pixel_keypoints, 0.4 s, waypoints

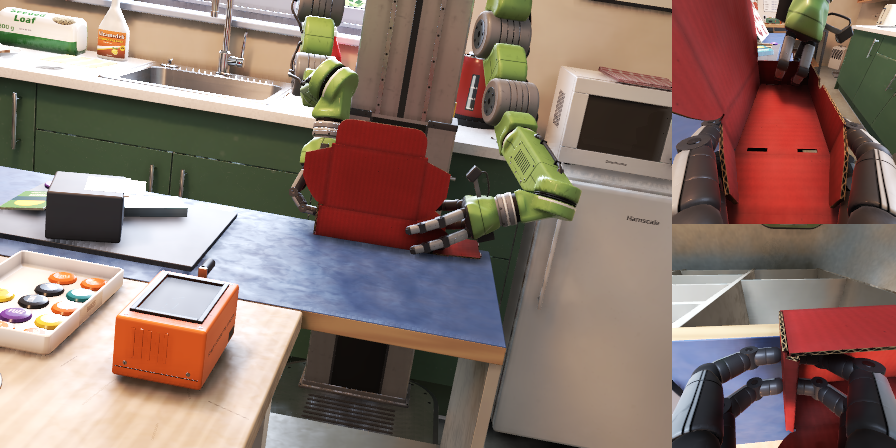R -30 -9 1513, -10 99 -2, 99 10 -8, 7, tips 18 -9 127, 18 14 126, -18 13 128, -18 -8 128. L 147 9 1499, -96 21 16, 10 -27 96, 115, tips 18 64 149, 18 -67 148, -18 -67 149, -18 64 150. Base. Camera 452, 14 -95 -29

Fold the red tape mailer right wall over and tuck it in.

R488396500479492500489493500t500504497i500495497m500489493r500514491 L643485500578493496578520505t500492502i500512503m501530504r500471503 B500500500
